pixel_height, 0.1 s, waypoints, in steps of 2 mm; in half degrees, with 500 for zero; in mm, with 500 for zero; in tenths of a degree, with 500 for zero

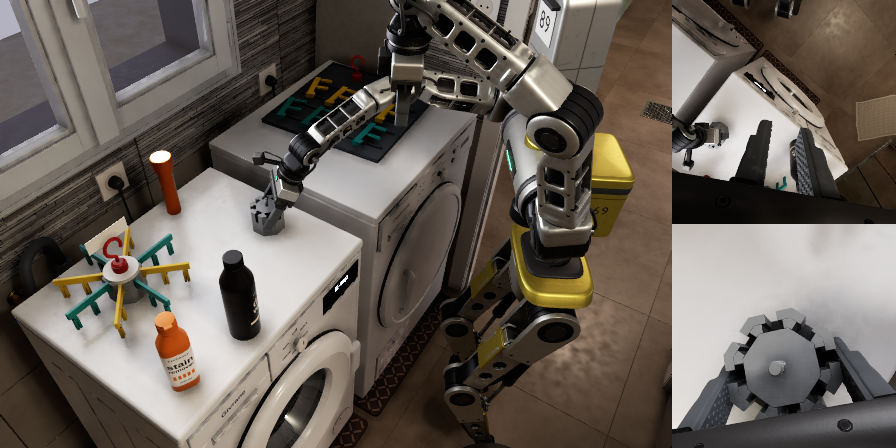R -170 951 1045, -49 87 -10, -19 0 98, 80. L 113 519 820, 0 100 0, -9 0 -100, 24. Base. Camera 1915, 0 69 73, 100 0 0

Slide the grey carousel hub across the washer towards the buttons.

R266211482500499501490 L400113698 B499500500
